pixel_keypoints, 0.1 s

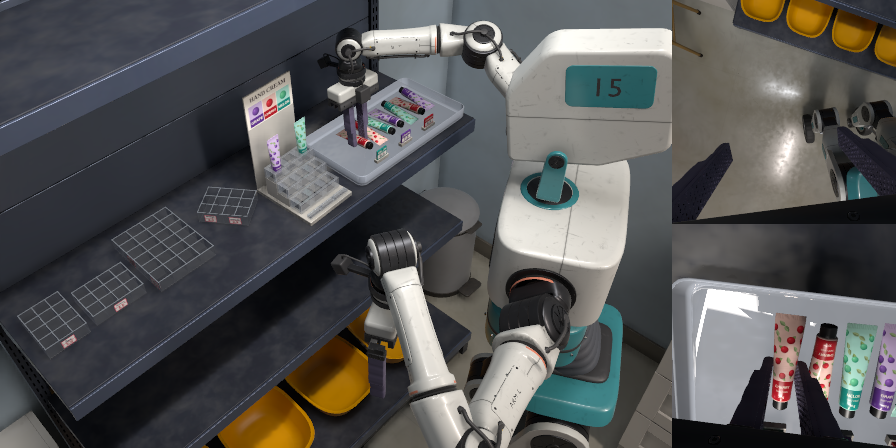R 56 -220 1732, 10 75 65, 73 -50 46, 27. L 91 225 1154, 4 71 70, 33 -67 66, 128. Base. Camera 2079, -4 -71 -70

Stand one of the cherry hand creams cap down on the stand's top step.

R517307498515374499526364497 L553630500 B500500500
